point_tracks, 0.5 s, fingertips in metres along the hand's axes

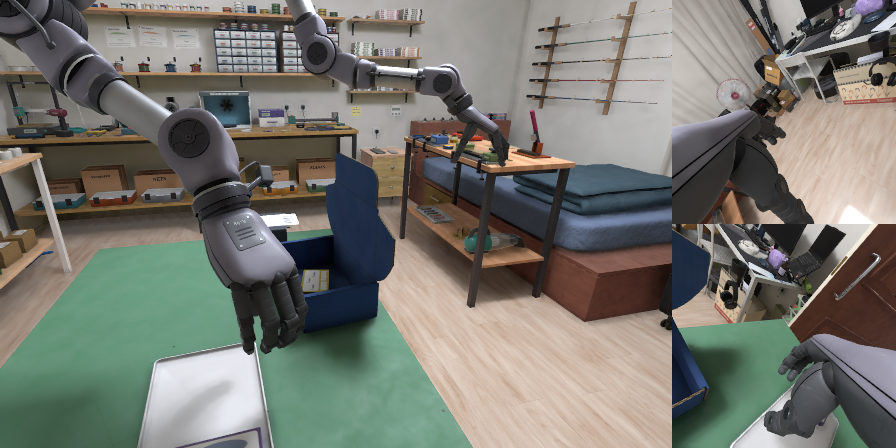R -80 116 450, -2 92 40, 69 30 -65, 52, tips 15 13 124, 24 80 125, 5 80 126, -14 80 122, -35 81 109. L 373 -167 966, 0 93 36, -98 -8 20, 96, tips 15 12 123, 26 -105 124, 5 -106 125, -16 -106 122, -40 -102 103. Base. Camera 358, 0 -93 -36
0: (263.6, 228.9, 0.402)
1: (253.1, 305.2, 0.473)
2: (287.2, 333.0, 0.427)
3 thumb: (0.015, 0.013, 0.124)
4 index: (0.024, 0.080, 0.125)
5 middle: (0.005, 0.080, 0.126)
6 ring: (-0.014, 0.080, 0.122)
7 little: (-0.035, 0.081, 0.109)
10: (484.1, 111.4, 0.922)
11: (454.3, 158.2, 0.978)
12: (501.0, 160.2, 0.954)
13 thumb: (0.015, 0.012, 0.123)
14 index: (0.026, -0.105, 0.124)
15 middle: (0.005, -0.106, 0.125)
16 ring: (-0.016, -0.106, 0.122)
17 little: (-0.040, -0.102, 0.103)
base: (0.000, 0.000, 0.000)

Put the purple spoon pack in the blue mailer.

0: (215.0, 280.7, 0.327)
1: (224.1, 359.7, 0.403)
2: (233.4, 411.6, 0.342)
4 index: (0.023, 0.080, 0.125)
5 middle: (0.005, 0.080, 0.125)
6 ring: (-0.013, 0.080, 0.122)
7 little: (-0.035, 0.080, 0.109)
10: (484.2, 111.4, 0.922)
11: (454.3, 158.2, 0.978)
12: (501.0, 160.2, 0.954)
